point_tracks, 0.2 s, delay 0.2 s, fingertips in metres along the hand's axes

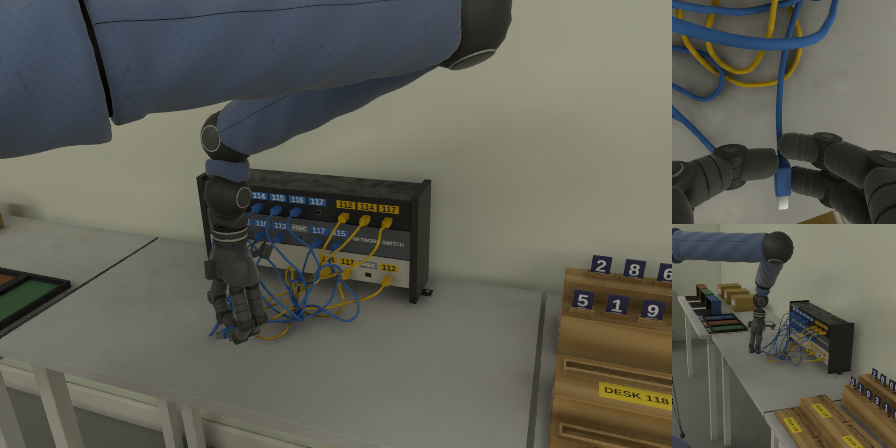R -182 199 1021, 0 94 33, 65 25 -71, 3, tips 0 -16 158, 15 5 159, -15 14 161. Base. Camera 624, -4 -92 -39
0: (231.5, 271.6, 0.981)
1: (232.0, 329.2, 1.029)
2: (238.5, 334.1, 1.013)
3 thumb: (0.000, -0.016, 0.158)
4 index: (0.015, 0.005, 0.159)
5 middle: (-0.015, 0.014, 0.161)
base: (0.000, 0.000, 0.000)

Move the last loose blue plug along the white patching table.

0: (191.1, 273.2, 0.982)
1: (194.3, 330.4, 1.031)
2: (197.5, 335.4, 1.015)
3 thumb: (0.000, 0.000, 0.149)
4 index: (0.015, -0.008, 0.152)
5 middle: (-0.015, -0.002, 0.153)
